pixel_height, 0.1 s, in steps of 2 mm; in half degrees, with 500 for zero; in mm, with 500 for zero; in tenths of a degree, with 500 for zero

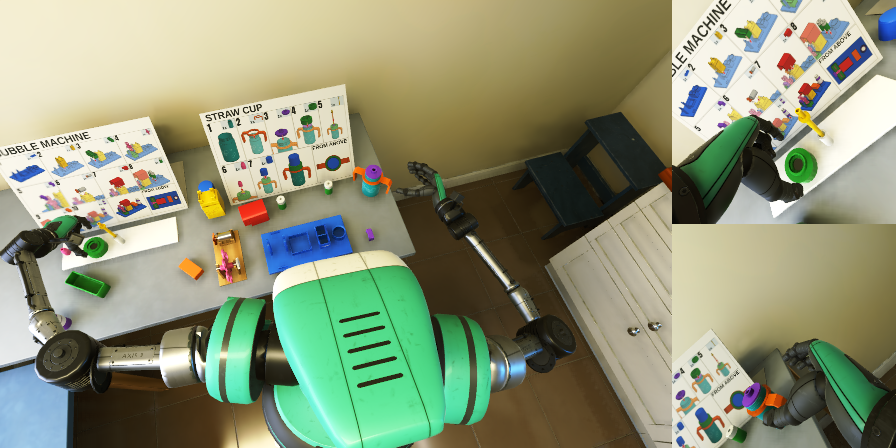R 213 927 607, -88 24 41, 42 0 91, 82, tips 15 -2 124, 21 95 125, 4 95 125, -12 96 122, -28 96 106. L -712 971 425, -2 100 0, 15 0 -99, 49, tips 15 -3 124, 15 -91 125, 6 -44 74, -10 -40 66, -21 -39 60. Base. Camera 1849, 0 90 44, 100 0 0

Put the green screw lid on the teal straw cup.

R406177461500500500499t500500500i500500500m500500500r500500500l500500500 L086241433499497501499t500500500i500500500m500500500r500500500l500500500 B500500500
